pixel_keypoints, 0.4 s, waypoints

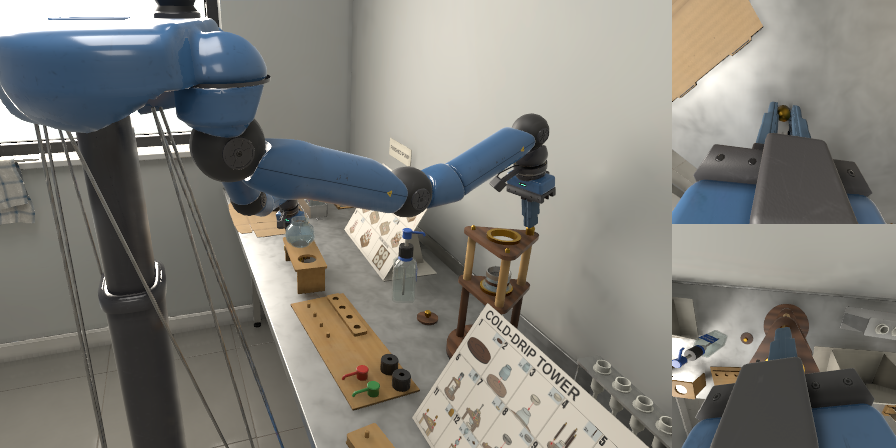R 454 -8 1191, 20 84 51, 54 34 -77, 0. L -152 58 1890, 10 81 58, 89 18 -41, 19. Base. Camera 824, 1 -92 -40

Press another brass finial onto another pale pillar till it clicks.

R692440509688505508695510508 L454482501462523503457521499
